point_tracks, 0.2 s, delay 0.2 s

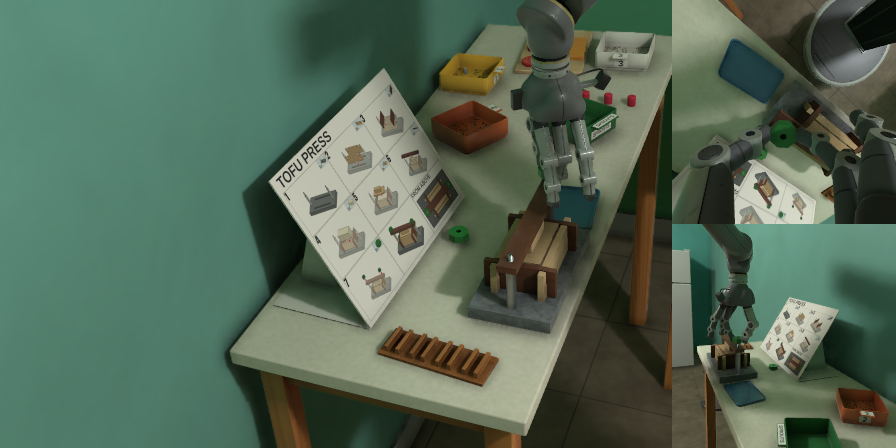R 363 -101 1610, 12 82 56, 18 54 -82, 30, tips 0 -28 176, 30 94 176, 0 25 178, -30 94 176. Base. Camera 1015, -12 -82 -55
0: (549.2, 100.6, 1.543)
1: (543.6, 156.5, 1.630)
2: (554.4, 170.8, 1.589)
3: (0.000, -0.028, 0.176)
4: (0.030, 0.094, 0.176)
5: (0.000, 0.025, 0.178)
6: (-0.030, 0.094, 0.176)
base: (0.000, 0.000, 0.000)

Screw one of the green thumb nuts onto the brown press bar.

0: (549.3, 104.9, 1.548)
1: (545.3, 162.6, 1.629)
2: (553.0, 172.7, 1.600)
3: (0.000, -0.018, 0.172)
4: (0.030, 0.095, 0.176)
5: (0.000, 0.007, 0.172)
